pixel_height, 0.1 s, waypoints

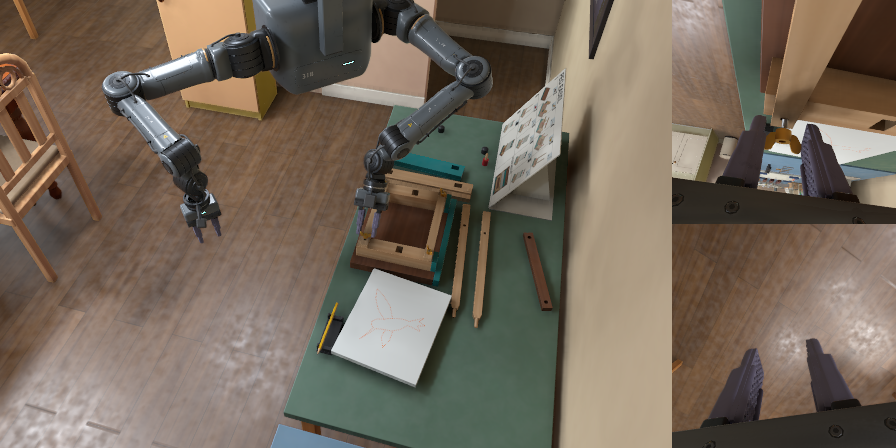R -391 1292 1095, 5 100 -3, -90 3 -44, 42. L 59 1350 1144, -18 77 -62, 96 0 -28, 34. Base. Camera 1464, -2 75 66, 100 2 0

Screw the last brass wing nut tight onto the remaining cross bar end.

R208233172 L366231112500500500466 B500500500
